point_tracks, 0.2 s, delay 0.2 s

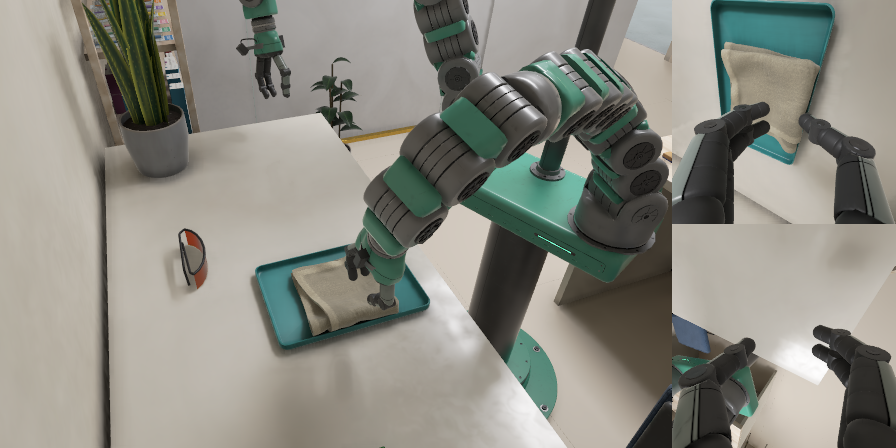R -152 -344 1310, 17 92 36, -60 -19 77, 64, tips 0 -41 146, 12 40 147, -12 40 147. L 50 98 824, -15 51 85, 42 81 -41, 32, tips 0 25 145, 12 -24 147, -12 -23 147. Camera 692, 0 -77 -63
0: (266.3, 42.0, 1.266)
1: (284.8, 90.2, 1.278)
2: (268.2, 90.5, 1.342)
3: (0.000, -0.041, 0.146)
4: (0.012, 0.040, 0.147)
5: (-0.012, 0.040, 0.147)
10: (382.2, 249.1, 0.722)
11: (372.5, 296.9, 0.813)
12: (358.5, 269.8, 0.834)
13: (0.000, 0.025, 0.145)
14: (0.012, -0.024, 0.147)
15: (-0.012, -0.023, 0.147)

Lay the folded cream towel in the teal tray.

0: (251.0, 59.5, 1.178)
1: (275.0, 110.3, 1.206)
2: (249.9, 109.8, 1.255)
3: (0.000, -0.042, 0.146)
4: (0.012, 0.041, 0.147)
5: (-0.012, 0.041, 0.146)
10: (439.2, 248.5, 0.683)
11: (424.6, 300.4, 0.772)
12: (398.4, 280.3, 0.784)
14: (0.012, -0.023, 0.147)
15: (-0.012, -0.023, 0.146)
